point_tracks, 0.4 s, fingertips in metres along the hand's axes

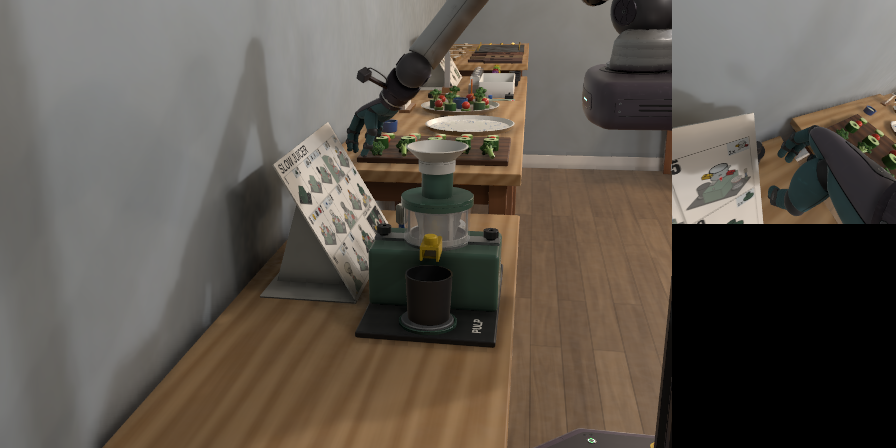R 54 -176 1881, -26 95 19, -43 -29 86, 41, tips 15 19 124, 23 75 125, 7 75 125, -10 40 66, -22 39 60. Base. Camera 603, -3 -95 -30
0: (371.8, 98.0, 1.858)
1: (364.0, 150.7, 1.855)
2: (352.2, 145.2, 1.907)
3 thumb: (0.015, 0.019, 0.124)
4 index: (0.023, 0.075, 0.125)
5 middle: (0.007, 0.075, 0.125)
6 ring: (-0.010, 0.040, 0.066)
7 little: (-0.022, 0.039, 0.060)
base: (0.000, 0.000, 0.000)

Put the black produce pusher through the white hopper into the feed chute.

0: (348.3, 110.9, 1.880)
1: (347.0, 163.8, 1.894)
2: (329.2, 156.5, 1.933)
6 ring: (-0.010, 0.041, 0.065)
7 little: (-0.021, 0.039, 0.060)
